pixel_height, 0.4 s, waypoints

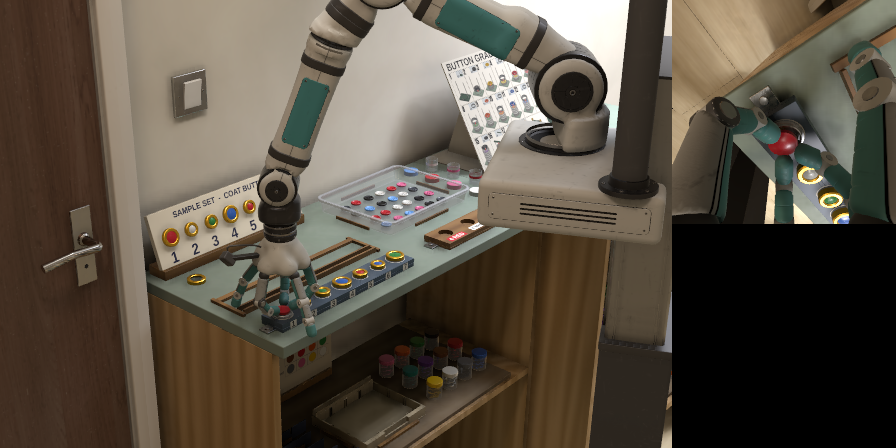R -105 926 1726, 0 100 0, 63 0 78, 22, tips 0 -19 133, 90 -29 145, 10 15 133, -11 16 133, -96 -31 142. Base. Camera 955, 0 40 92, 100 1 0

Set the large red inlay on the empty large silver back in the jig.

R282312023500500500485t500505496i500500500m498497498r502495497l500500500 B500500500
